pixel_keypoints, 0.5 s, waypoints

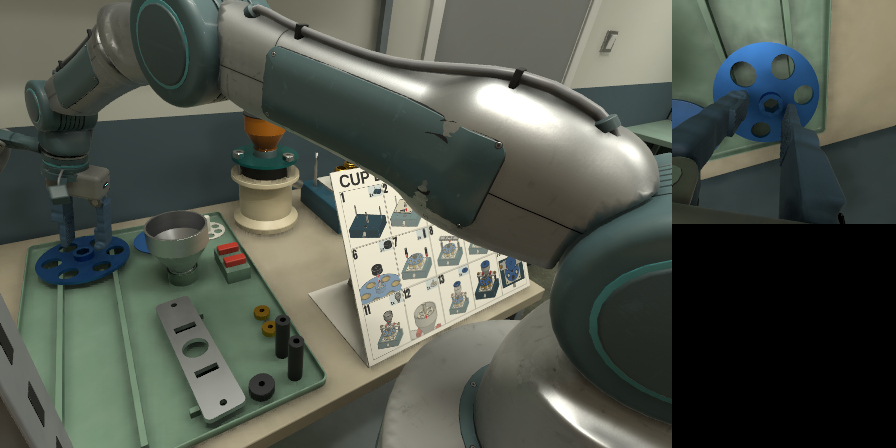R -491 26 707, -27 84 47, -96 -19 -21, 44. Base. Camera 483, 8 -86 -50

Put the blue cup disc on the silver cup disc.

R234453519256541517220532517 B500500500
